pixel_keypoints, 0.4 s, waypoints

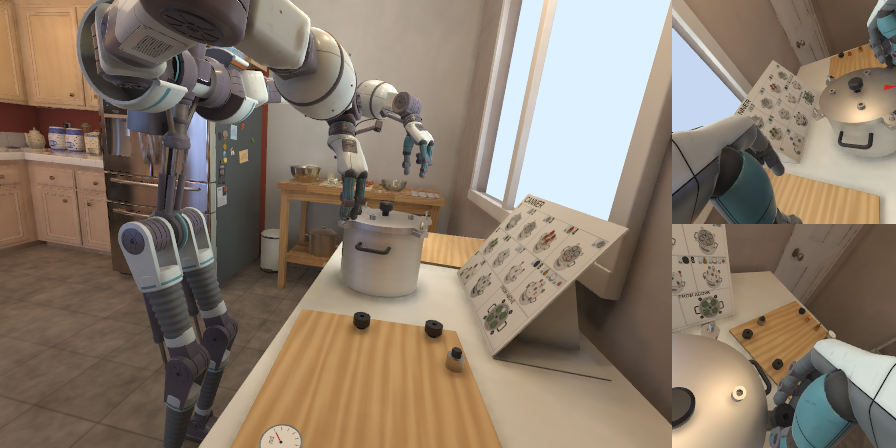R 28 -37 771, -11 91 39, 14 41 -90, 27, tips 20 33 153, 34 79 154, 8 82 154. L 270 -181 1104, -9 97 23, -45 -25 86, 37, tips 21 -19 154, 21 -97 155, 9 -55 93. Base. Camera 1213, 8 -97 -24

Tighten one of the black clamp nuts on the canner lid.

R521402507503470498517482505t499498500i500503500m500503500 L582366500573418496582421504t500500500i500500500m500500500 B500500500
